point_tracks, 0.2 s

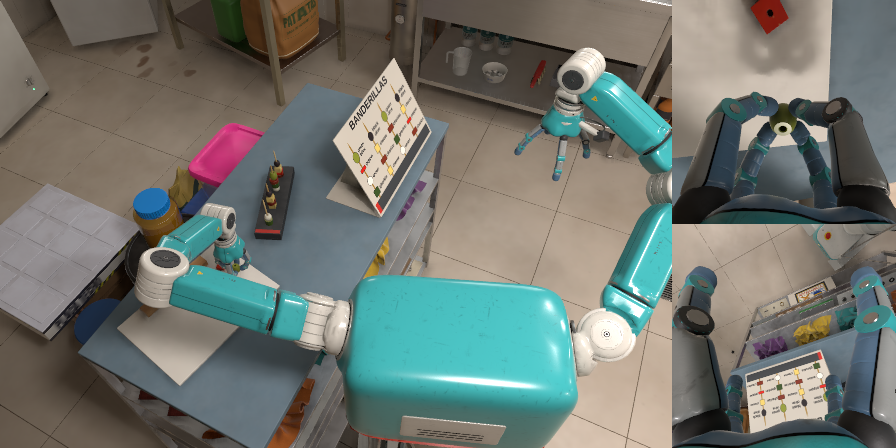R 479 -159 1220, 5 62 78, -99 -6 11, 126, tips 0 -73 123, 72 0 123, 0 72 123, -72 0 123. L -275 118 1510, 6 62 78, 4 -79 62, 18, tips 0 15 123, 16 0 123, 0 -17 122, -16 0 123. Base. Camera 1313, -5 -62 -78
0: (566.4, 108.7, 1.126)
1: (585.6, 152.8, 1.212)
2: (517.3, 149.6, 1.228)
3: (0.000, -0.073, 0.123)
4: (0.072, 0.000, 0.123)
5: (0.000, 0.072, 0.123)
6: (-0.072, 0.000, 0.123)
10: (225.2, 240.1, 1.416)
11: (235.9, 260.2, 1.522)
12: (233.7, 271.9, 1.498)
13: (0.000, 0.015, 0.123)
14: (0.016, 0.000, 0.123)
15: (0.000, -0.017, 0.122)
16: (-0.016, 0.000, 0.123)
base: (0.000, 0.000, 0.000)

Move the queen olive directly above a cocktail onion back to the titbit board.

10: (224.2, 251.3, 1.428)
11: (234.5, 272.8, 1.529)
12: (233.2, 279.9, 1.515)
13: (0.000, 0.004, 0.117)
14: (0.000, 0.000, 0.114)
15: (0.000, -0.001, 0.114)
16: (0.001, 0.000, 0.114)
